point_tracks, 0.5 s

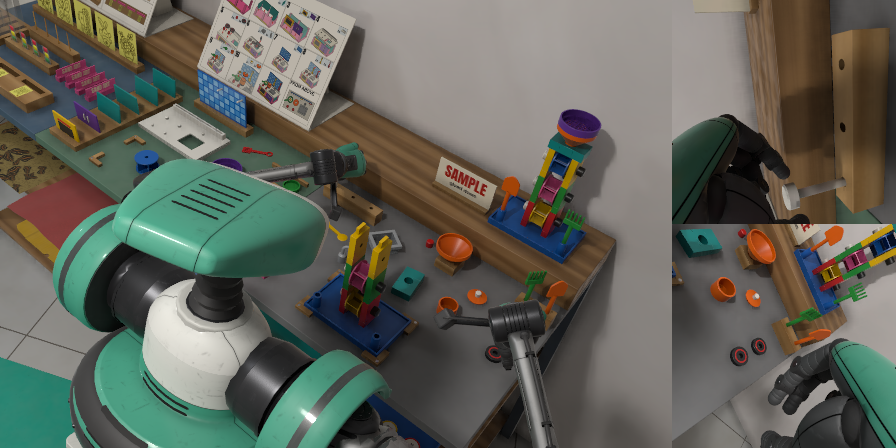R 287 216 1122, 16 77 62, 24 -63 74, 21, tips 15 29 125, 24 64 125, 6 65 126, -10 40 66, -22 39 59. L 7 -129 1605, -34 -4 94, -93 18 -33, 20, tips 15 -22 125, 15 -72 126, 6 -43 75, -10 -40 66, -22 -39 60. Base. Camera 1079, 10 -73 -67
0: (507.6, 302.7, 1.048)
1: (506.9, 362.8, 1.107)
2: (508.0, 343.7, 1.137)
3: (0.015, 0.029, 0.125)
4: (0.024, 0.064, 0.125)
5: (0.006, 0.065, 0.126)
6: (-0.010, 0.040, 0.066)
7: (-0.022, 0.039, 0.059)
10: (356.8, 166.9, 1.492)
11: (330.1, 170.0, 1.598)
12: (345.7, 167.4, 1.611)
13: (0.015, -0.022, 0.125)
14: (0.015, -0.072, 0.126)
15: (0.006, -0.043, 0.075)
16: (-0.010, -0.040, 0.066)
17: (-0.022, -0.039, 0.060)
base: (0.000, 0.000, 0.000)

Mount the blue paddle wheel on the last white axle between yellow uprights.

0: (507.7, 302.7, 1.048)
1: (506.9, 362.9, 1.107)
2: (508.1, 343.7, 1.137)
3: (0.015, 0.028, 0.125)
7: (-0.021, 0.039, 0.059)
10: (357.1, 166.3, 1.492)
11: (330.4, 169.4, 1.598)
12: (345.9, 166.9, 1.612)
13: (0.015, -0.023, 0.125)
17: (-0.021, -0.039, 0.060)
